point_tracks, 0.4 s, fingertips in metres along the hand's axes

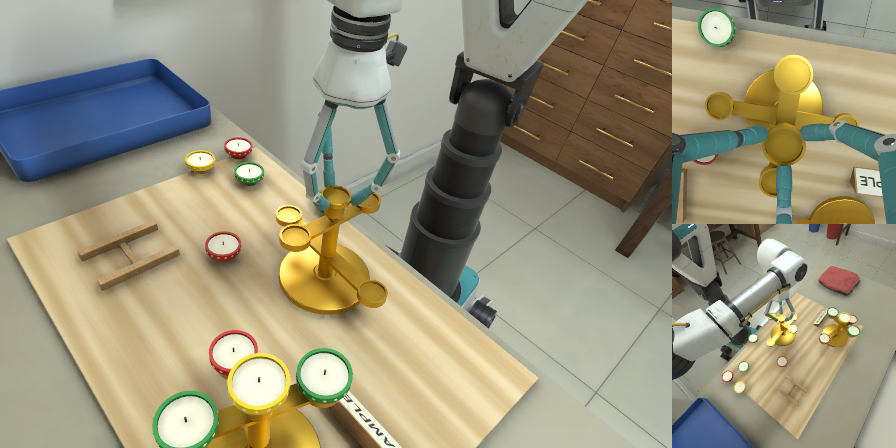R 0 -39 635, -11 74 66, 35 65 -67, 34, tips 0 -24 198, 21 12 199, -20 12 199. Base. Camera 572, 11 -73 -67
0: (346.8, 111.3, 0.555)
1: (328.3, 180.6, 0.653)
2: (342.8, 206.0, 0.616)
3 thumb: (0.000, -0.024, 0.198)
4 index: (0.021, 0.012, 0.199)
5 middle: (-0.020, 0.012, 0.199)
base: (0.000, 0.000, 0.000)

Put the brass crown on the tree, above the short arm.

0: (346.5, 116.9, 0.559)
1: (334.3, 187.3, 0.654)
2: (336.4, 206.7, 0.625)
3 thumb: (0.000, -0.009, 0.194)
4 index: (0.000, -0.001, 0.191)
5 middle: (0.001, 0.000, 0.191)
